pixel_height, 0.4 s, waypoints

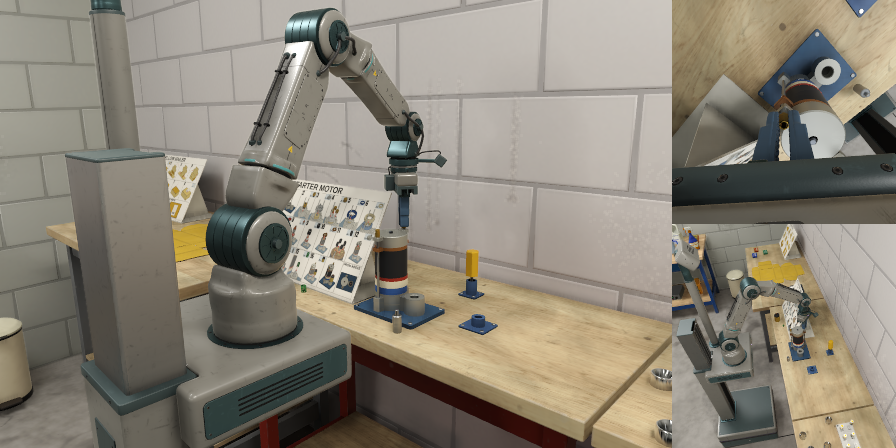R 155 287 1256, 0 100 -1, 3 -1 -100, 9. Base. Camera 500, -1 22 97, 100 3 0

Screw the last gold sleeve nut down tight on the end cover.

R403220211501579500491 B500500500
